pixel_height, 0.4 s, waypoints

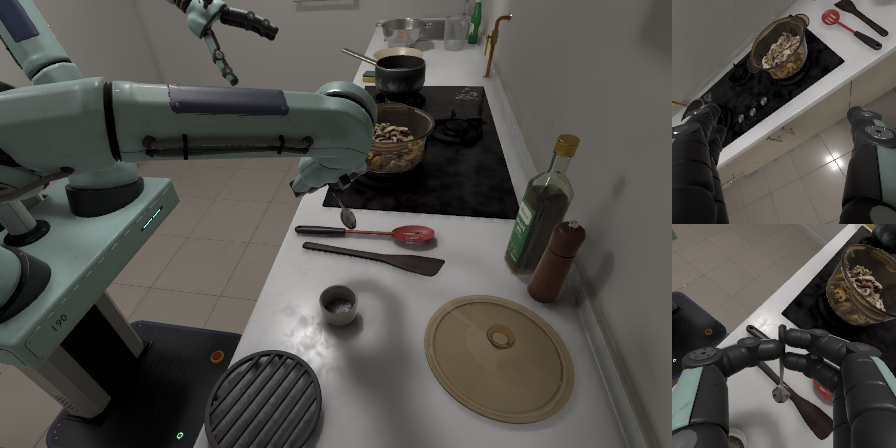R -41 400 616, -12 72 69, 90 -21 37, 0, tips 0 -13 159, 15 9 160, -15 9 160. L -243 272 1046, 73 67 -14, -52 41 -75, 152, tips 0 92 177, 15 -91 178, -15 -91 178. Camera 581, -4 64 77, 100 6 0

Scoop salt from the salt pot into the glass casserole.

R320219145485496516500t500504497i500498499m500499499 L250053309
